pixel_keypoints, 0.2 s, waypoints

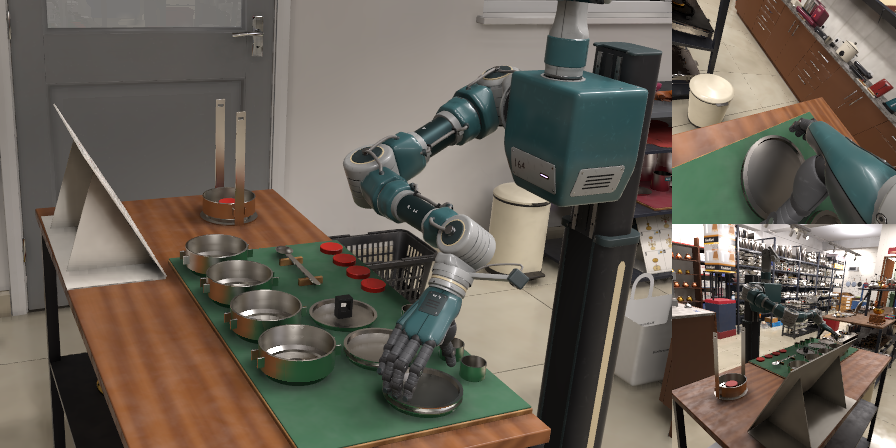R 141 240 1384, -8 95 31, -57 22 -79, 96, tips 15 -26 115, 21 120 115, 4 121 116, -13 122 112, -28 118 91. Base. Camera 737, 5 -94 -34

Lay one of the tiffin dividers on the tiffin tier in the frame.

R598638504607724504570764504t500499499i500500500r500500500l500500500 B500500500
